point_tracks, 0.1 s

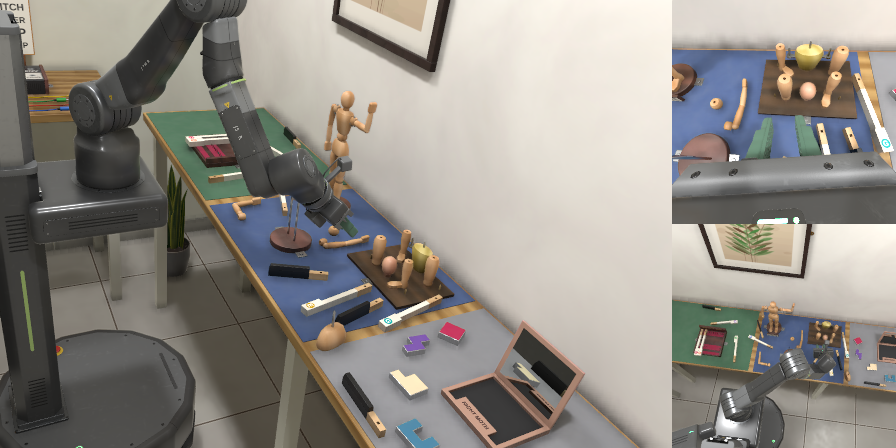R 24 7 1372, 47 49 74, 58 46 -67, 28. Base. Camera 799, 13 -87 -48
0: (319.4, 198.1, 1.284)
1: (339.5, 221.3, 1.388)
2: (352.4, 231.2, 1.356)
base: (0.000, 0.000, 0.000)

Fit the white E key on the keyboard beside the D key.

0: (321.3, 221.3, 1.256)
1: (339.7, 243.9, 1.361)
2: (353.5, 254.3, 1.330)
